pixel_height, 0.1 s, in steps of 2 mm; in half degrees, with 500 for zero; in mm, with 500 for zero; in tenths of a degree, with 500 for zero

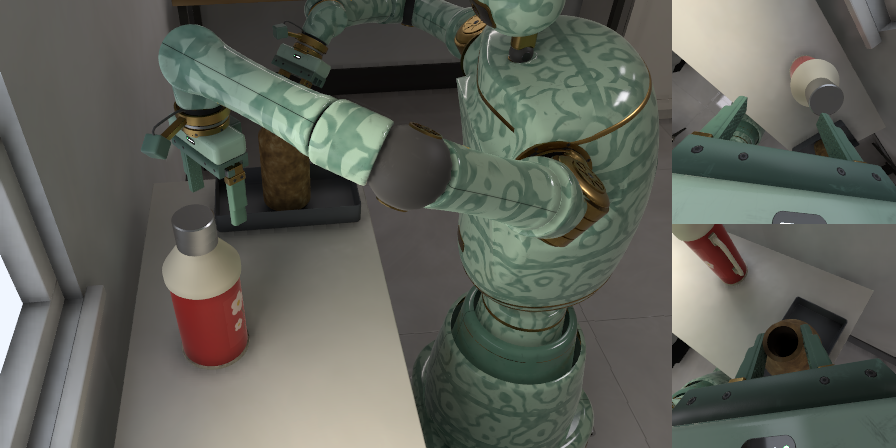R -113 712 1180, -45 75 -50, -75 -1 66, 43. L -165 578 718, 1 100 -1, -68 1 73, 92. Base. Camera 1688, 0 66 75, 100 0 0

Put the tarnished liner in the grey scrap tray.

R280109485500500500496 L216197555 B500500500
